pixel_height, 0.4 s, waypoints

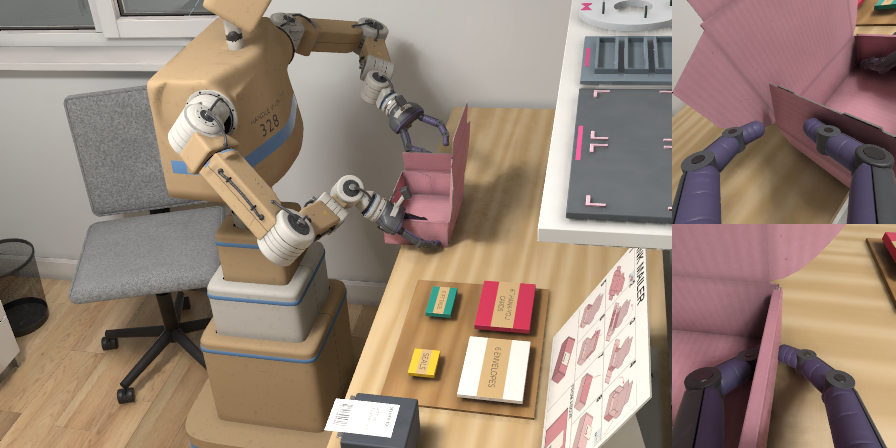R 110 1123 1693, 81 56 -16, -20 2 -98, 0, tips 0 -17 145, 0 0 145. L 140 1007 1938, 58 45 -68, -82 36 -46, 34, tips 0 26 146, 0 -25 146. Base. Camera 1140, -6 53 85, 99 11 0

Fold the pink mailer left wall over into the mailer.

R436243013499499498499t500516493i500477486 L445166093485446520501t500501500i500500500 B500500500
